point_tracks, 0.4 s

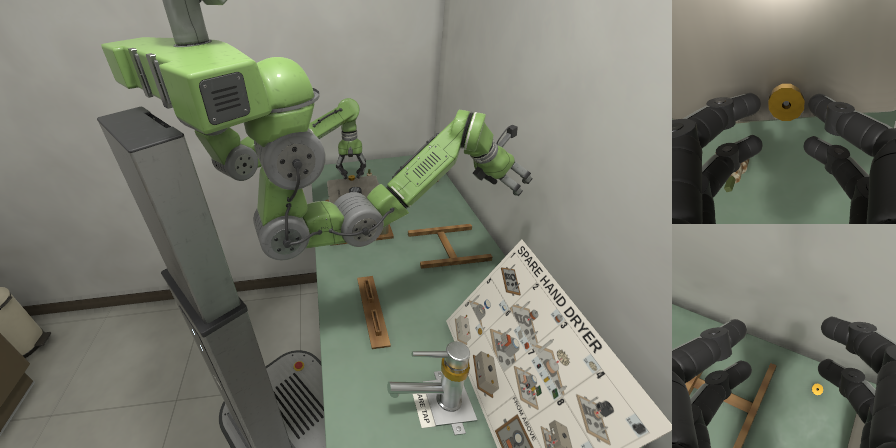R 454 -115 946, 67 35 65, 47 48 -74, 54, tips 18 -35 147, 18 35 146, -18 35 146, -18 -35 147. L 64 -203 1447, 8 81 58, -100 4 8, 34, tips 19 25 147, 18 -25 146, -18 -25 146, -18 25 147. Base. Camera 807, -8 -81 -58
0: (489.7, 157.8, 0.868)
1: (496.4, 173.8, 0.973)
2: (519.6, 184.9, 0.918)
3: (0.018, -0.035, 0.147)
4: (0.018, 0.035, 0.146)
5: (-0.018, 0.035, 0.146)
6: (-0.018, -0.035, 0.147)
10: (349.1, 144.4, 1.377)
11: (344.2, 172.7, 1.449)
12: (357.7, 172.0, 1.445)
13: (0.019, 0.025, 0.147)
14: (0.018, -0.025, 0.146)
15: (-0.018, -0.025, 0.146)
16: (-0.018, 0.025, 0.147)
base: (0.000, 0.000, 0.000)

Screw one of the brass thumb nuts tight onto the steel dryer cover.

0: (489.6, 157.9, 0.867)
1: (496.3, 173.9, 0.973)
2: (519.6, 184.9, 0.918)
4: (0.018, 0.036, 0.146)
5: (-0.018, 0.036, 0.146)
10: (345.4, 145.8, 1.374)
11: (342.7, 176.5, 1.428)
12: (351.7, 171.2, 1.459)
14: (0.018, -0.026, 0.147)
